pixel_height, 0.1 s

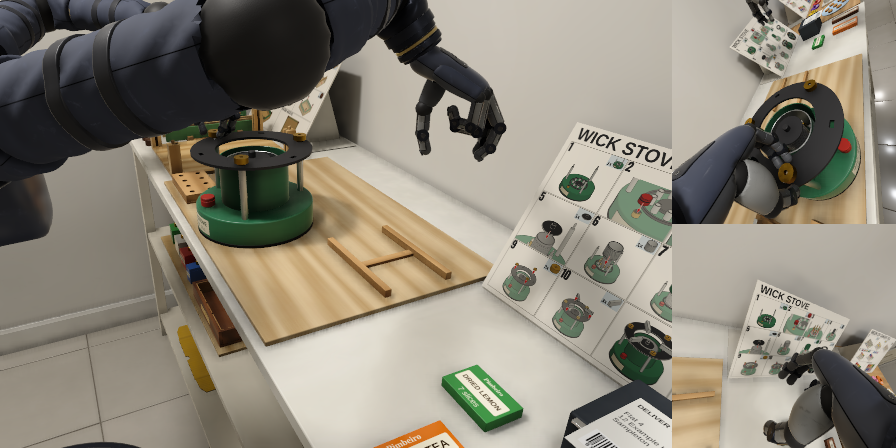R 162 217 695, 0 100 1, 99 0 -13, 56, tips 15 11 124, 24 82 125, 6 82 126, -10 40 66, -21 39 60. L -240 295 1032, 1 100 -1, -92 1 39, 29, tips 15 -25 124, 23 -69 125, 6 -68 125, -10 -39 63, -22 -39 57. Base. Camera 479, 1 43 90, 100 -2 0

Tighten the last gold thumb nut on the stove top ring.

R452146261t500500500i500500500m500500500l500500500 L212129184499462500501t500500500i500500500m500500500r500500501l501499502 B500500500
